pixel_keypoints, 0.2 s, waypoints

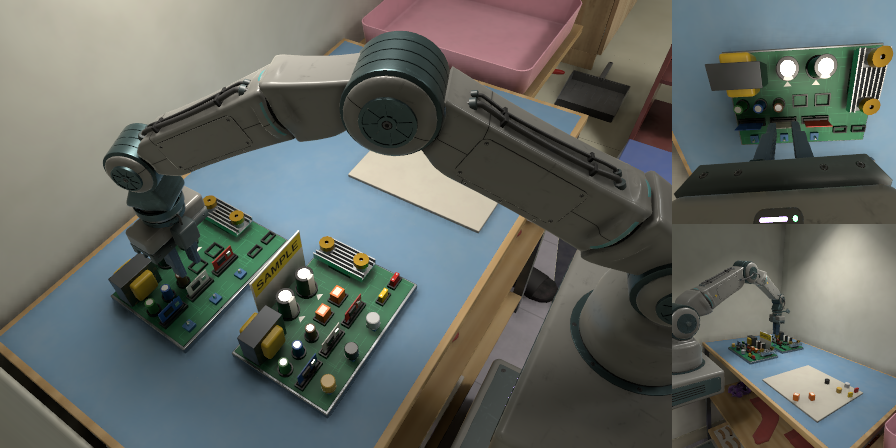R -238 61 877, 6 65 76, 56 -65 51, 21. Base. Camera 774, -6 -65 -76

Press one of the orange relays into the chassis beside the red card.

R395431513403523511418496512 B500500500
